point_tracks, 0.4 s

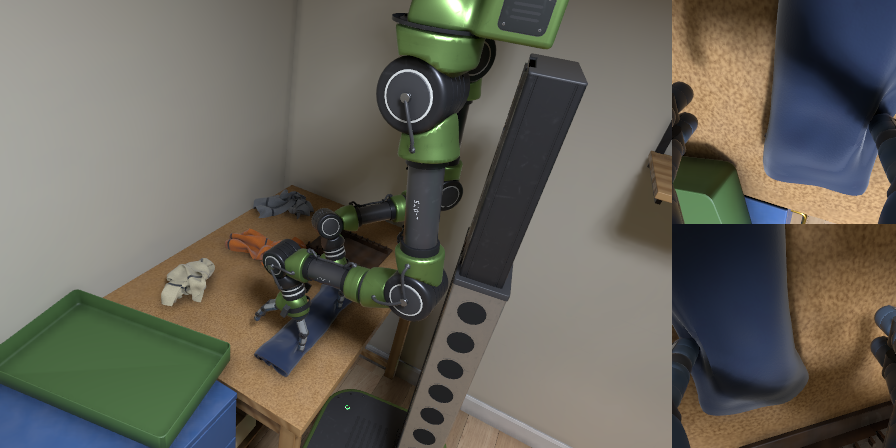R -46 199 1350, -35 72 60, -80 -56 21, 124, tips 0 -71 145, 12 70 147, -12 70 147. L -147 282 1192, -34 72 60, 80 56 -21, 124, tips 0 71 145, 12 -70 147, -12 -70 146. Base. Camera 939, 13 -84 -52
0: (333.5, 262.5, 1.278)
1: (338.9, 303.5, 1.335)
2: (301.0, 275.0, 1.366)
3: (0.000, -0.071, 0.145)
4: (0.012, 0.070, 0.147)
5: (-0.012, 0.070, 0.147)
10: (292.7, 301.4, 1.119)
11: (300.9, 345.9, 1.177)
12: (259.0, 312.7, 1.207)
13: (0.000, 0.071, 0.145)
14: (0.012, -0.070, 0.147)
15: (-0.012, -0.070, 0.146)
base: (0.000, 0.000, 0.000)

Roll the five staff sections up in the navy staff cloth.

0: (329.3, 260.2, 1.283)
1: (334.8, 301.2, 1.340)
2: (297.1, 272.8, 1.370)
3: (0.000, -0.071, 0.146)
10: (287.9, 298.6, 1.124)
11: (296.2, 343.0, 1.181)
12: (254.8, 310.1, 1.212)
13: (0.000, 0.071, 0.146)
14: (0.012, -0.070, 0.146)
